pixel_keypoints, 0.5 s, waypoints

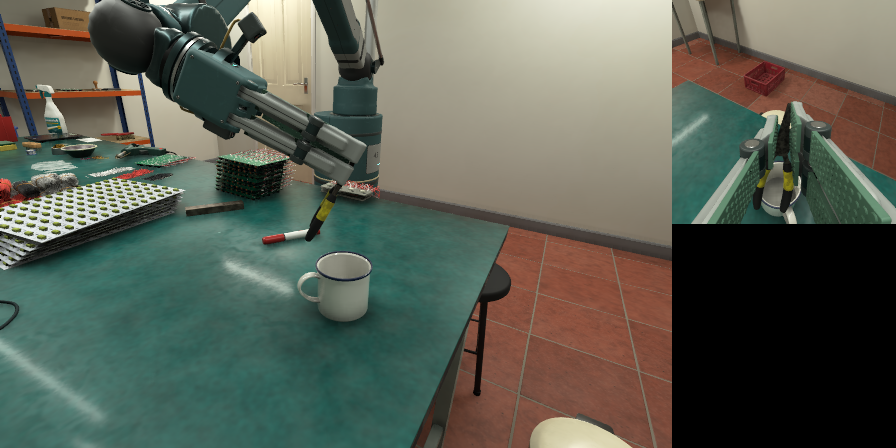R 7 -92 469, 87 47 13, -6 36 -93, 14. Camera 346, 2 -92 -39

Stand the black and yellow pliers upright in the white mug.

R440376509524411501526413528
